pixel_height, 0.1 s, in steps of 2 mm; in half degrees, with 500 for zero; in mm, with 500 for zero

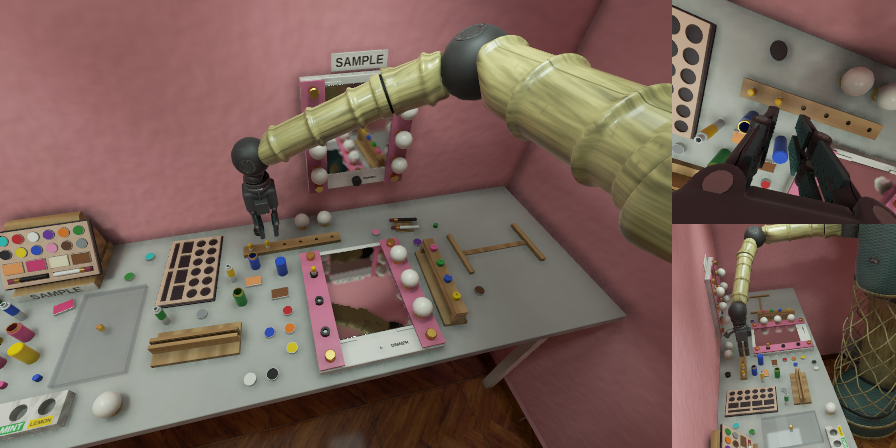R -193 625 598, 1 100 -1, 97 -1 25, 25. Camera 1541, 0 72 70, 100 0 0

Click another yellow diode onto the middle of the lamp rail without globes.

R263226450501500500500
